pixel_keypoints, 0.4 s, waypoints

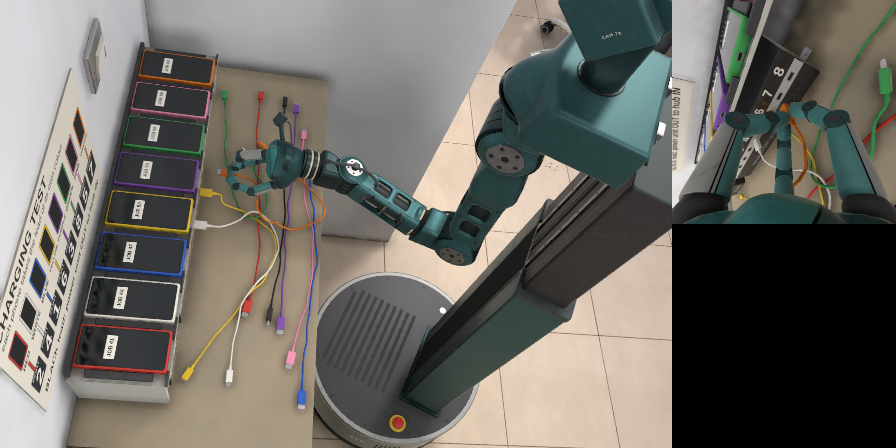R -216 -109 1338, -95 11 30, 31 49 81, 5, tips 0 -2 146, 14 8 152, -13 7 152. Base. Camera 1228, 17 -47 -87

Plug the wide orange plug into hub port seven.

R441412507386423508390431505t500500500i482489489m517490490 B500500500
